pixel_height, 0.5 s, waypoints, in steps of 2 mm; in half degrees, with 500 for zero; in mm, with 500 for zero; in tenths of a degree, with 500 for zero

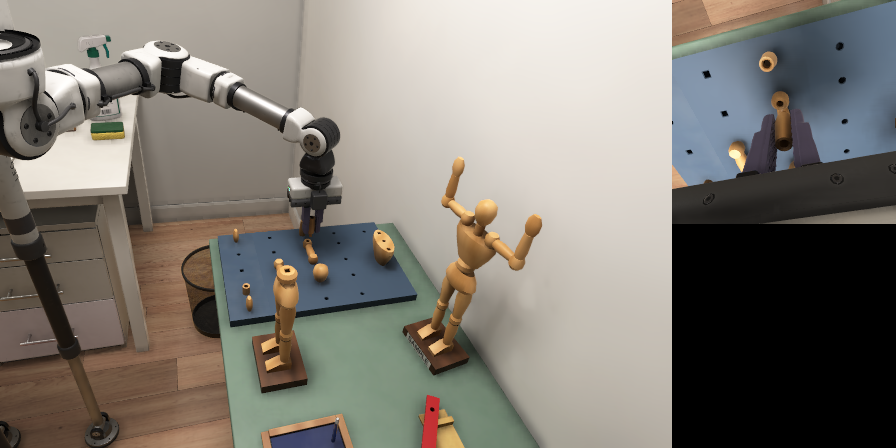R 12 615 836, 0 100 0, 96 0 29, 15. Base. Camera 1457, 7 58 81, 99 -11 0

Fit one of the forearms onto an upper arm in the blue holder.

R308228416500500500485
